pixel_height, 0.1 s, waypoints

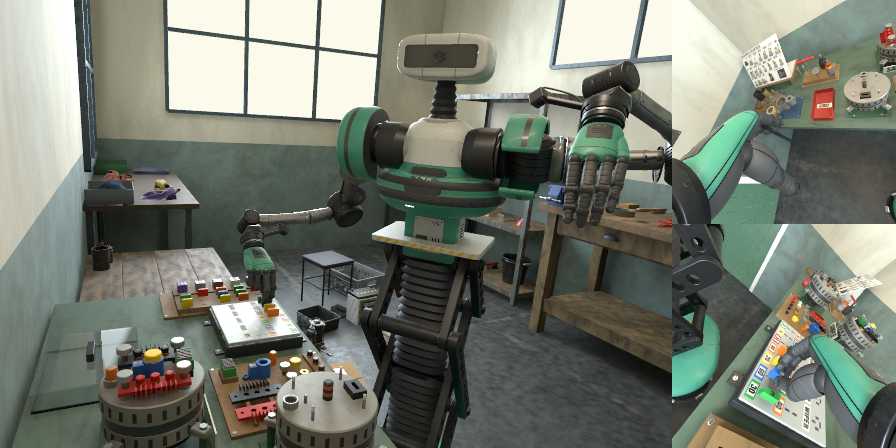R -161 487 1183, 5 99 -11, 45 -12 -88, 2, tips 15 39 123, 23 57 125, 6 56 125, -10 42 56, -22 42 51. L 371 115 690, 0 100 0, 49 0 87, 96, tips 15 12 123, 21 -106 124, 4 -106 125, -13 -107 122, -28 -104 102. Base. Camera 554, 1 22 97, 100 -6 0

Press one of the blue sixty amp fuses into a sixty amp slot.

R265299060501501500498t508548465i494471483m498473482r500500500l500500500 L573209440500500500500 B500500500
